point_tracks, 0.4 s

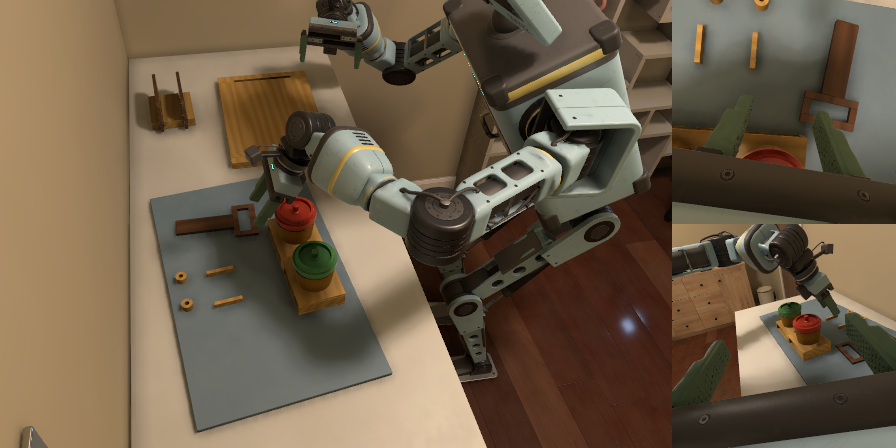R -13 -368 1354, -5 77 -63, -99 -11 -6, 110. L -155 -32 1215, -53 66 54, -22 -72 66, 58. Base. Camera 1006, 5 -68 -73
0: (331.7, 27.0, 1.429)
1: (357.9, 61.6, 1.358)
2: (300.0, 54.1, 1.349)
10: (286.4, 164.2, 1.150)
11: (254.9, 193.4, 1.241)
12: (260.2, 220.7, 1.189)
base: (0.000, 0.000, 0.000)

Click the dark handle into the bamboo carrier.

0: (331.6, 26.9, 1.429)
1: (357.8, 61.4, 1.358)
2: (299.9, 53.9, 1.349)
10: (253.4, 160.4, 1.214)
11: (229.8, 189.3, 1.310)
12: (233.3, 215.0, 1.258)
